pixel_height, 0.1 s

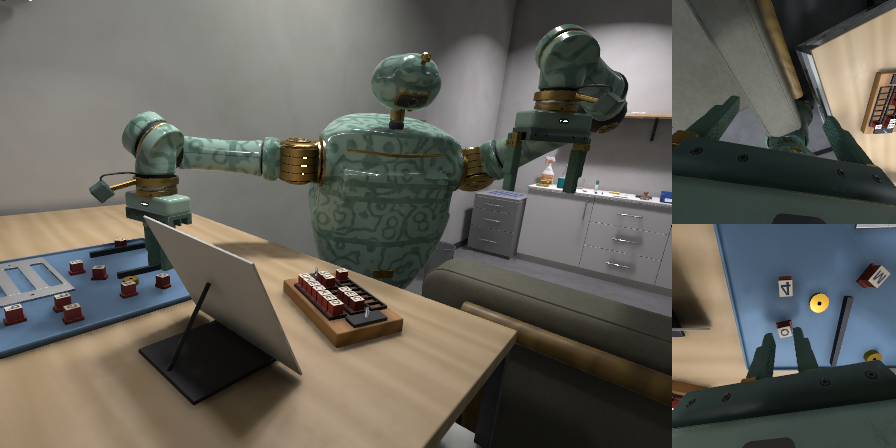R -295 245 629, 0 100 1, -88 0 48, 25. L 359 69 645, 0 100 0, -98 0 -19, 110. Base. Camera 301, 2 24 97, 100 -6 0

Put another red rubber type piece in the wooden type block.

R160262051500500500500 L539184231 B500500500
